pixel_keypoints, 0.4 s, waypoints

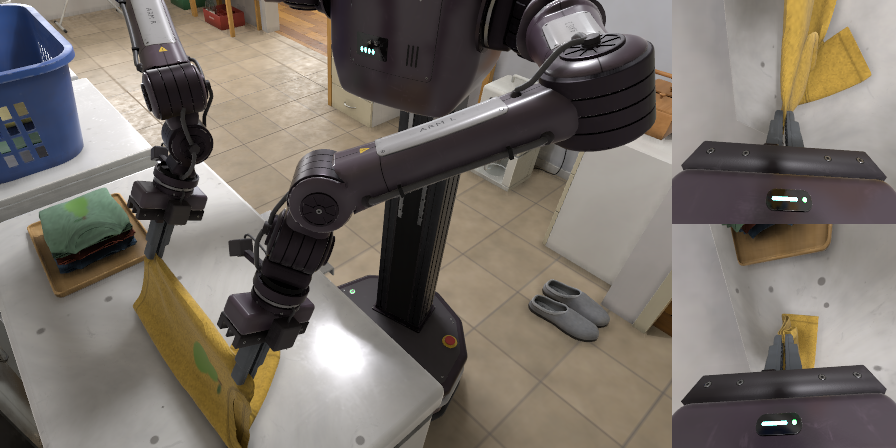R -312 46 780, -38 86 34, 67 1 74, 4. L -123 198 608, -38 86 34, 67 1 74, 4. Base. Camera 665, 0 -75 -66

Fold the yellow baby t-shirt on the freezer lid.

R356452538328539531338540527 L458612548429714533418717539 B500500500
